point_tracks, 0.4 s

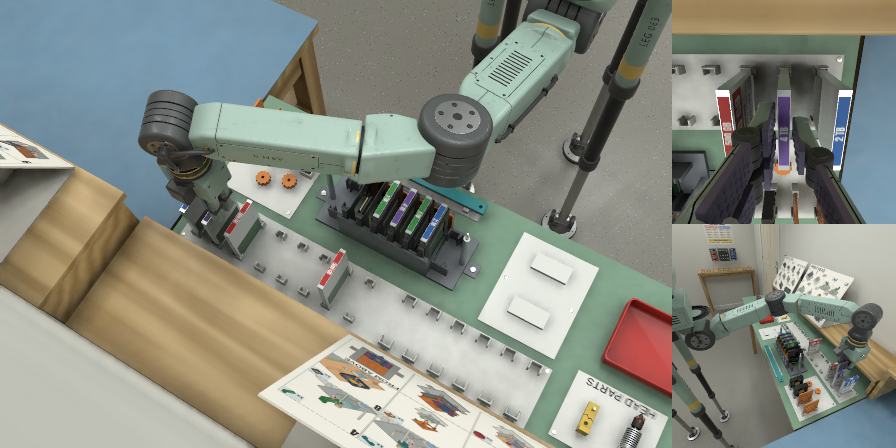R -190 -31 1166, 9 39 92, -85 -45 27, 14. Base. Camera 1146, -9 -39 -92
0: (194.3, 169.1, 1.055)
1: (223.0, 208.4, 1.161)
2: (205.7, 199.0, 1.170)
base: (0.000, 0.000, 0.000)

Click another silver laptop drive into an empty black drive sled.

0: (194.3, 169.2, 1.055)
1: (219.4, 206.5, 1.163)
2: (209.1, 200.9, 1.168)
